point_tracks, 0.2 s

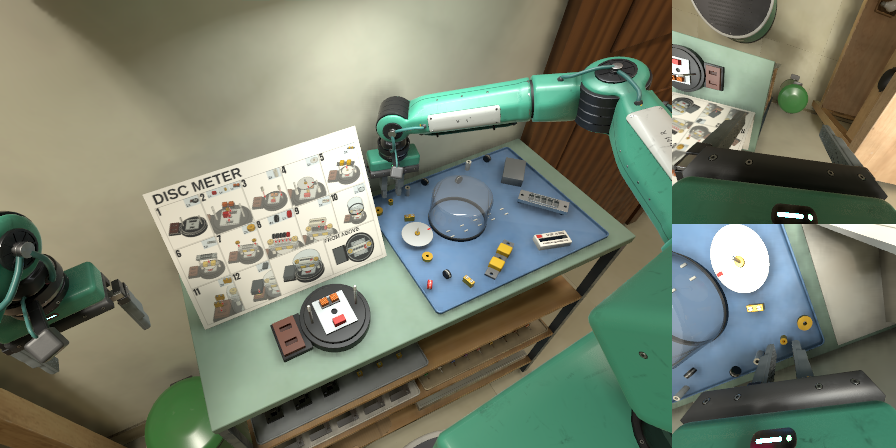R 134 -80 986, 7 64 77, -99 16 -5, 24. L -319 156 541, 8 64 76, -87 41 -26, 110. Base. Camera 763, -7 -64 -76
0: (392.0, 151.8, 0.894)
1: (399.0, 188.5, 0.987)
2: (381.2, 191.4, 0.984)
10: (39.5, 294.0, 0.450)
11: (45.0, 364.3, 0.525)
12: (144.9, 316.9, 0.558)
base: (0.000, 0.000, 0.000)

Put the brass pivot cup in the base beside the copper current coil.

0: (392.3, 155.2, 0.901)
1: (399.2, 191.3, 0.994)
2: (381.5, 194.2, 0.992)
